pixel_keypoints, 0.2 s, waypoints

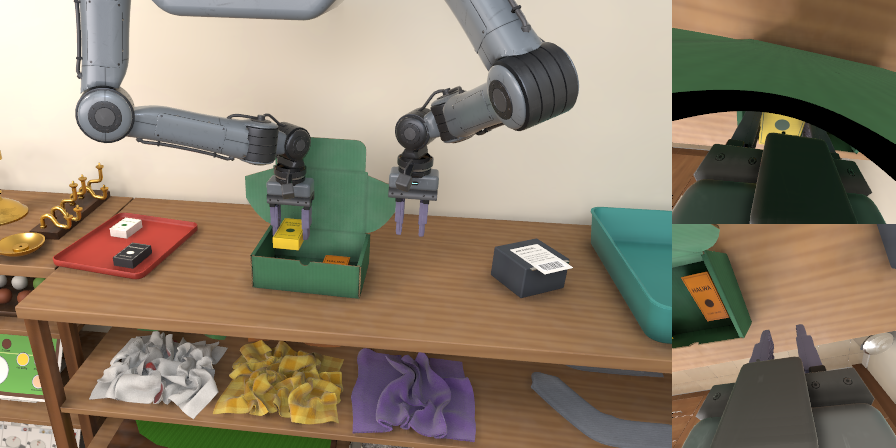R 152 8 1201, -1 90 43, 99 8 -14, 35. L -99 16 1308, -1 91 42, 98 9 -15, 57. Base. Camera 1544, 1 -90 -43

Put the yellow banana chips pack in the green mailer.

R577422500 L454454510471530510440526509 B500500500
